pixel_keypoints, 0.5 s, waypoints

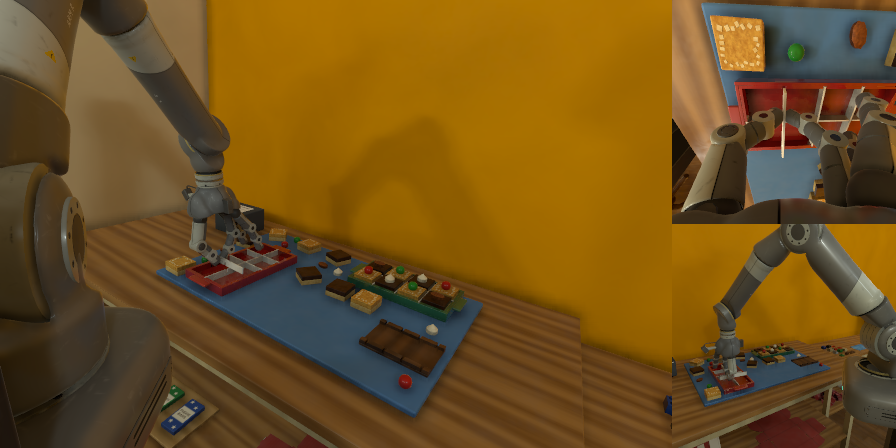R -283 74 877, -1 93 37, 60 -29 75, 0, tips 0 -12 175, 30 101 174, 0 10 178, -30 100 173. Base. Camera 437, 9 -94 -32

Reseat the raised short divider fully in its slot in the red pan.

R379478501380549502387545502t500504498i500500500m500493497r500500500 B500500500
